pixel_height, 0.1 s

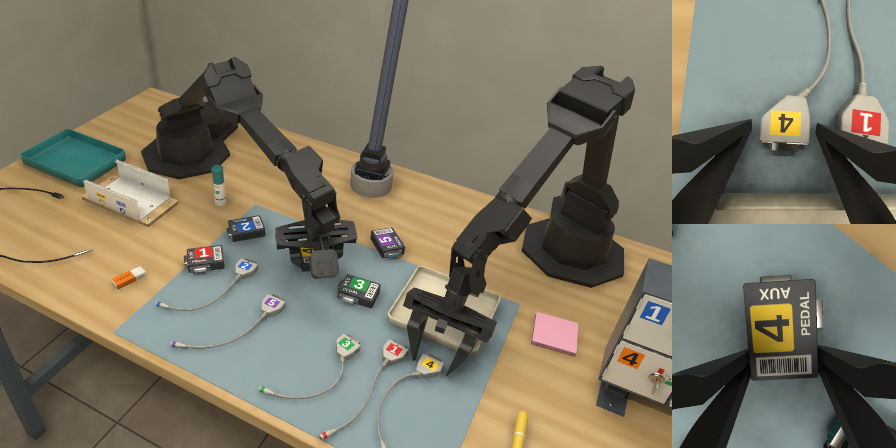R -12 815 894, -4 98 22, 98 0 18, 49. L 198 815 656, -21 91 -35, -86 0 50, 58. Camera 828, 3 62 78, 100 -4 0

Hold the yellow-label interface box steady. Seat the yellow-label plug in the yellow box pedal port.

R312262012500500500490 L434361012500499499485
